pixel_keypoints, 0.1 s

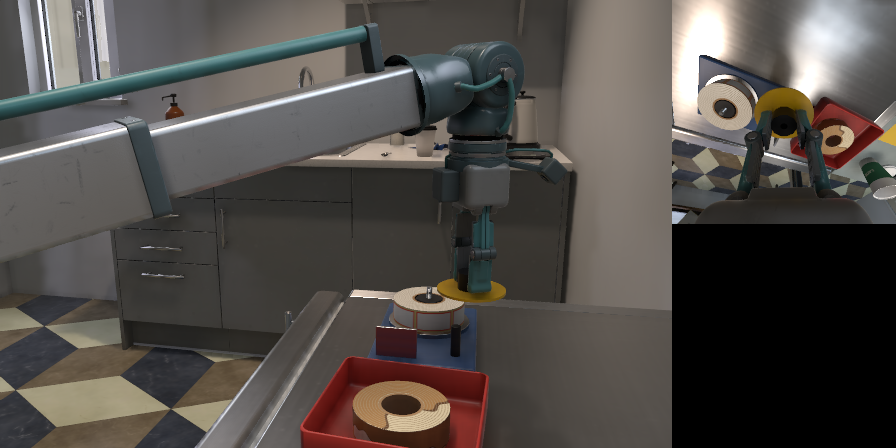R 161 59 708, 1 97 23, 20 23 -95, 30. Camera 346, -1 -97 -23

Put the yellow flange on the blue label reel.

R615414571609552547616558590
